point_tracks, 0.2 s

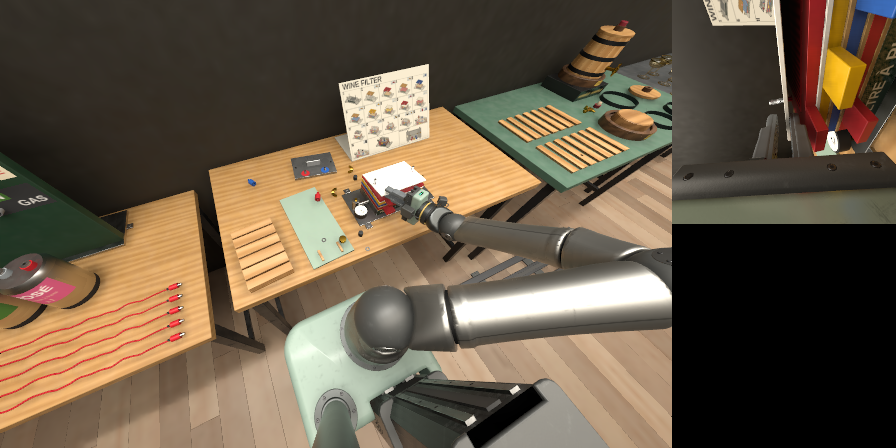R 176 -103 740, -69 -51 52, 7 67 74, 13. Base. Camera 677, 0 -56 -83
0: (420.3, 208.9, 0.678)
1: (388.7, 187.8, 0.728)
2: (387.6, 195.6, 0.753)
base: (0.000, 0.000, 0.000)

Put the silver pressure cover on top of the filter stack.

0: (424.8, 211.8, 0.670)
1: (392.5, 190.3, 0.721)
2: (391.3, 198.1, 0.745)
